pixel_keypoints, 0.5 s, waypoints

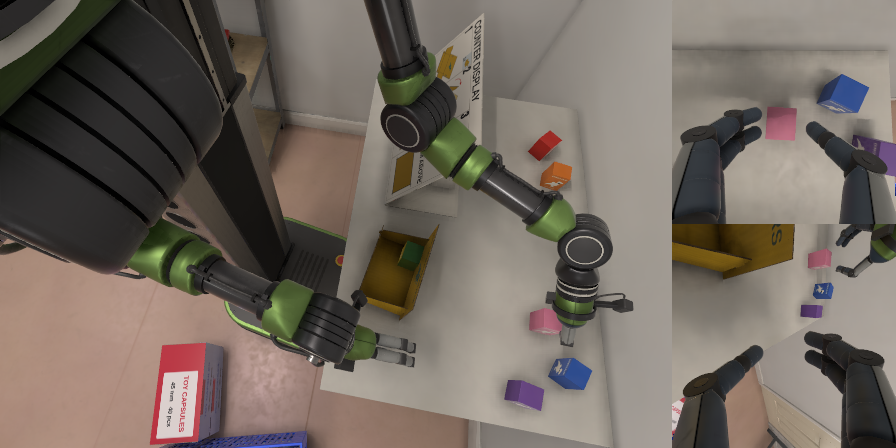R 107 238 653, 74 38 55, 65 -19 -74, 45, tips 0 -32 145, 12 30 147, -12 30 147. L 472 194 733, 39 47 80, -28 88 -38, 48, tips 0 33 145, 12 -32 146, -12 -32 146. Base. Camera 844, 2 -39 -92

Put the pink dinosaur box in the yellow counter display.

R510672500543690503572694497t500500500i500500500m500500500 L731614513724664511725616511t500500500i500500500m500500500 B500500500
